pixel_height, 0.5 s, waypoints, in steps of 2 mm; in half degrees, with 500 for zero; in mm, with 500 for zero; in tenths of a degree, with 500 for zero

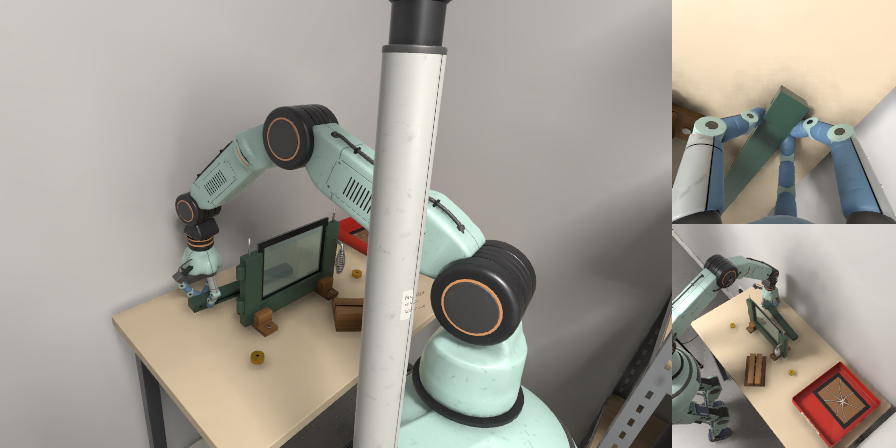R -259 674 830, 0 100 0, -70 0 71, 23, tips 0 -31 146, 7 11 141, -10 11 142. Base. Camera 1450, 5 46 88, 99 -11 0

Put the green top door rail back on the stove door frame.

R171309388499501500486t500527488i507481498m496482497 B500500500
